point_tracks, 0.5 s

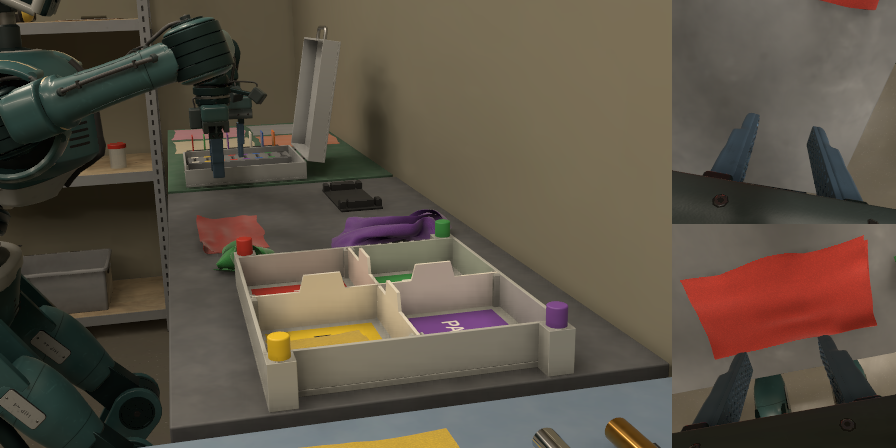R -221 -105 1504, 3 96 26, 20 25 -95, 59. L -234 -156 1742, 2 97 26, -98 7 -18, 44. Base. Camera 401, -4 -97 -25
0: (212.1, 102.5, 1.472)
1: (215.4, 163.0, 1.541)
2: (218.0, 170.9, 1.466)
10: (223.6, 95.3, 1.711)
11: (212.1, 151.9, 1.736)
12: (241.6, 150.2, 1.747)
base: (0.000, 0.000, 0.000)

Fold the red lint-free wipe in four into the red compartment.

0: (218.7, 126.7, 1.485)
1: (221.7, 185.7, 1.554)
2: (224.6, 194.6, 1.479)
10: (223.6, 95.4, 1.710)
11: (212.1, 151.9, 1.736)
12: (241.6, 150.3, 1.747)
